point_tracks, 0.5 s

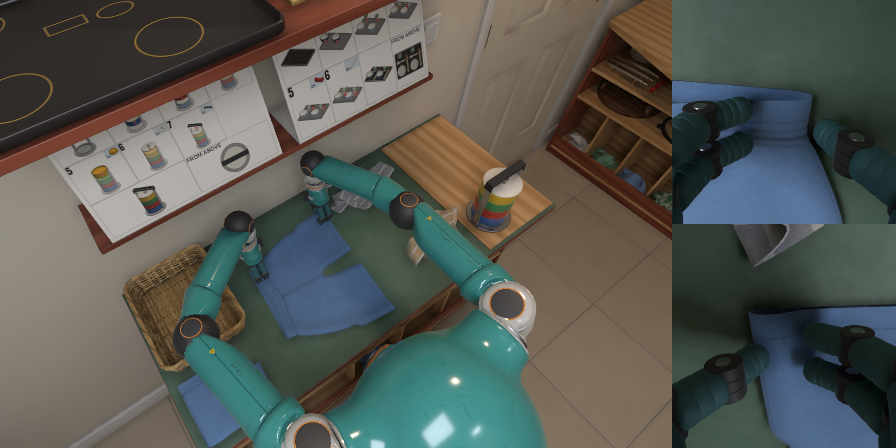R -55 -32 1379, 3 57 82, 54 68 -49, 19, tips 0 -17 142, 12 19 144, -12 19 144. L -235 132 1273, 3 55 83, -55 -69 48, 35, tips 0 26 145, 12 -26 146, -12 -26 146. Base. Camera 1148, -3 -56 -83
0: (315.1, 189.1, 1.280)
1: (314.5, 208.9, 1.388)
2: (320.9, 217.1, 1.369)
3: (0.000, -0.017, 0.142)
4: (0.012, 0.019, 0.144)
5: (-0.012, 0.019, 0.144)
10: (247.0, 247.4, 1.173)
11: (250.7, 261.3, 1.286)
12: (259.3, 275.2, 1.260)
13: (0.000, 0.026, 0.145)
14: (0.012, -0.026, 0.146)
15: (-0.012, -0.026, 0.146)
base: (0.000, 0.000, 0.000)

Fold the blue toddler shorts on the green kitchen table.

0: (315.2, 189.9, 1.283)
1: (312.8, 207.2, 1.397)
2: (322.8, 220.3, 1.367)
3: (0.000, -0.030, 0.146)
4: (0.012, 0.029, 0.147)
5: (-0.012, 0.029, 0.147)
10: (247.3, 248.3, 1.176)
11: (250.5, 261.4, 1.291)
12: (260.0, 276.7, 1.262)
13: (0.000, 0.030, 0.145)
14: (0.012, -0.029, 0.147)
15: (-0.012, -0.029, 0.147)
